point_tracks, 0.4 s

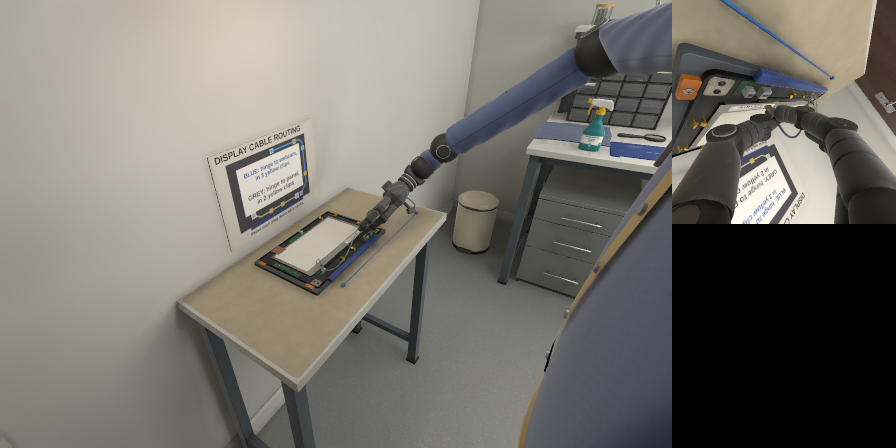R 94 4 1094, -70 71 -11, 15 0 -99, 12, tips 0 -16 179, 15 -3 167, -15 40 178. Base. Camera 1468, -5 -85 -52
0: (390.9, 197.6, 1.107)
1: (363.7, 224.2, 1.110)
2: (366.1, 224.3, 1.078)
3: (0.000, -0.016, 0.179)
4: (0.015, -0.003, 0.167)
5: (-0.015, 0.040, 0.178)
base: (0.000, 0.000, 0.000)

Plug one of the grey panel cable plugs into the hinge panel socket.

0: (390.9, 197.9, 1.109)
1: (364.1, 224.4, 1.106)
2: (365.6, 224.5, 1.087)
3: (0.000, -0.009, 0.177)
4: (0.015, -0.012, 0.161)
